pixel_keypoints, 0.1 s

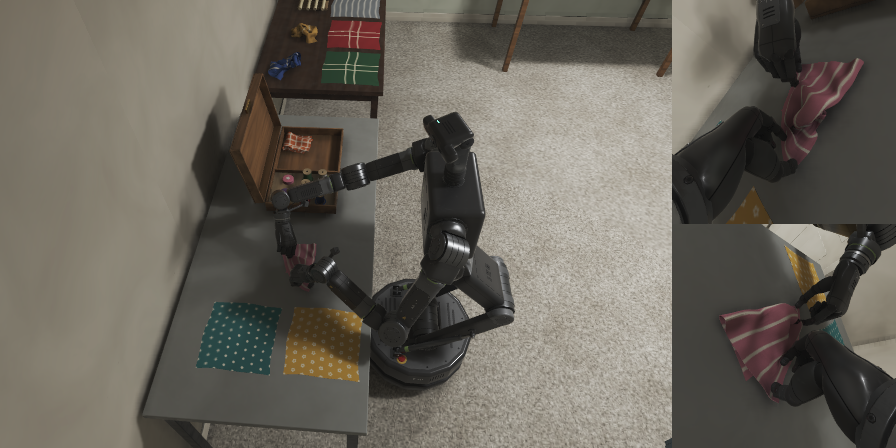R -196 111 1858, -21 68 70, 42 71 -56, 17, tips 15 24 125, 16 69 125, 6 43 75, -10 40 66, -21 39 60. L -121 222 1765, 0 62 78, 86 41 -32, 19, tips 15 -23 125, 15 -71 125, 6 -44 74, -10 -40 66, -21 -39 60. Base. Camera 2336, -2 -62 -78

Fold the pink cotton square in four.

R454511501449537499452544503t501511498i500491499m500500497r500500497l500500497 L466560501471589502464584500t500500500i500500500m500500500l500500500 B500500500
